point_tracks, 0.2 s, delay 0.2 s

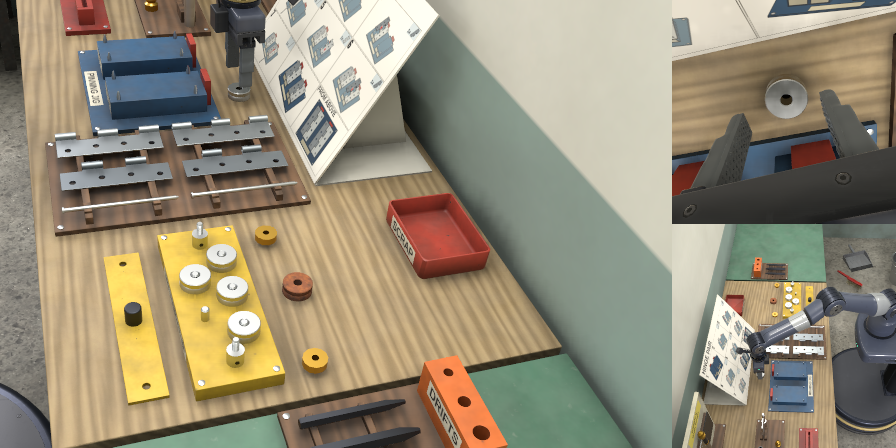R -161 -256 1337, -10 77 63, 40 61 -69, 58. Base. Camera 719, 10 -77 -64
0: (239.5, 0.3, 1.262)
1: (230.6, 57.6, 1.364)
2: (245.4, 80.1, 1.310)
base: (0.000, 0.000, 0.000)

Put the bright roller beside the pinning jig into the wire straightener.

0: (239.3, 3.2, 1.263)
1: (230.5, 60.1, 1.366)
2: (245.3, 82.8, 1.312)
